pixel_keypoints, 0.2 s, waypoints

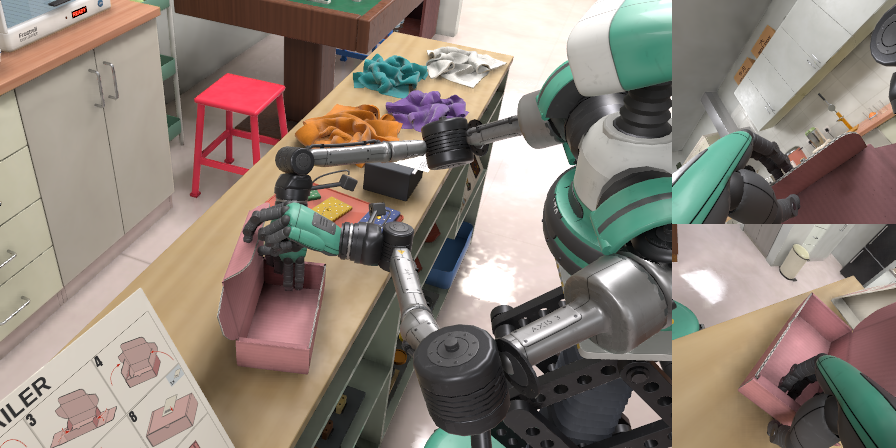R -77 98 1283, -5 72 69, -7 69 -72, 25, tips 15 27 124, 23 68 125, 6 66 125, -10 42 58, -22 41 52. L -125 28 1091, -85 39 36, 52 72 45, 20, tips 15 -29 124, 24 -64 125, 6 -64 125, -10 -40 66, -21 -39 60. Base. Camera 873, 5 -80 -59

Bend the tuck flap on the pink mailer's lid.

R459509501460562502458591499t500497500i500501500m500503500r500497506l501499506 L484481500430539501414510499t500500500i500499500m500499500r500500500l500499500
